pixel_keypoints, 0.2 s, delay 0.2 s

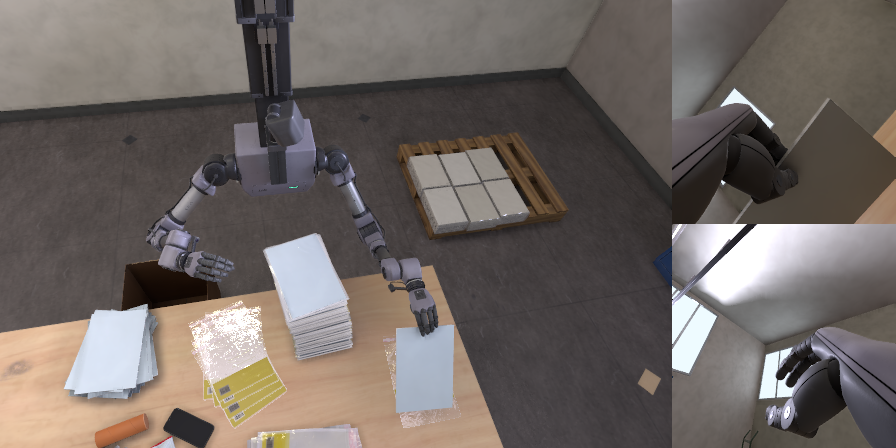R -322 128 1264, 96 28 4, 11 -23 -97, 32, tips 15 24 124, 23 71 125, 5 70 125, -13 70 121, -33 71 109. L 292 357 1399, 25 97 3, 4 -4 100, 0, tips 16 -36 124, 21 -51 126, 5 -50 124, -11 -47 121, -28 -49 109. Base. Camera 1608, 6 -59 -81

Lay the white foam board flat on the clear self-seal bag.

R354546500394564497392560504t500500500i500500500m500500500r500500500l500500500 L578622521589668526590672526t502480492i499513495m500502499r500504498l500500500 B500500500
